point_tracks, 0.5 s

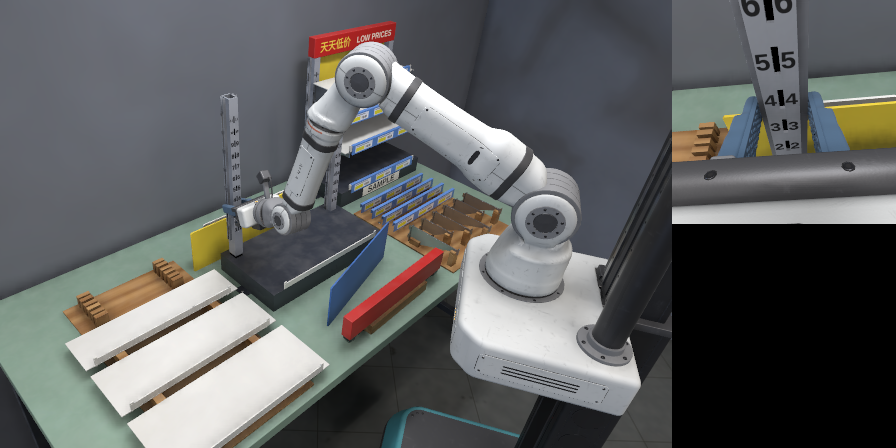R -254 -46 1319, -70 -14 70, 70 -36 62, 38. Base. Camera 937, 8 -82 -57
0: (262.5, 210.4, 1.234)
1: (224.4, 208.6, 1.301)
2: (243.2, 200.8, 1.337)
base: (0.000, 0.000, 0.000)

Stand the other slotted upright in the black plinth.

0: (262.6, 226.9, 1.262)
1: (227.0, 223.4, 1.331)
2: (242.2, 216.8, 1.361)
